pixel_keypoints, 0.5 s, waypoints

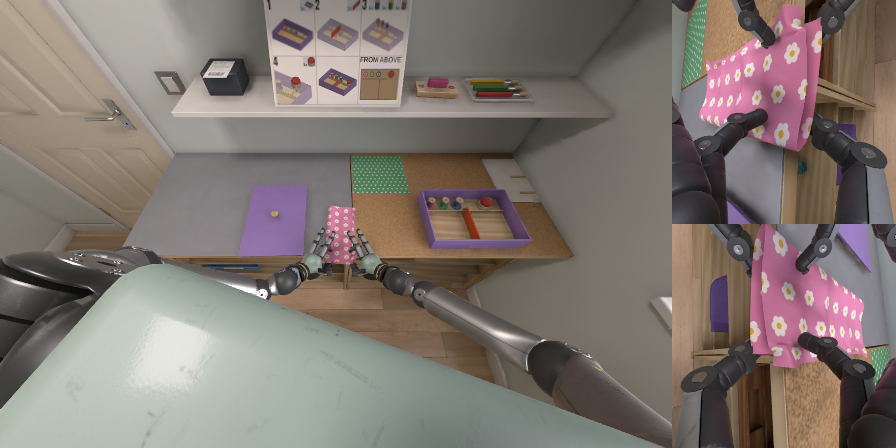R 61 126 859, -58 -22 79, 0 -96 -27, 29, tips 0 -26 145, 23 102 129, 0 21 147, -23 101 130. L -26 124 861, 56 -21 80, -1 96 26, 31, tips 0 26 145, 23 -99 132, 0 -23 146, -23 -103 129. Base. Head 19 57. Camera 799, 0 -54 -84

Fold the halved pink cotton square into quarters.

R537568495515555493515544499t500509500i500500500m500489500r500501499 L472566495492555493492542499t500491500i500497497m500509500r500500500 B500500500
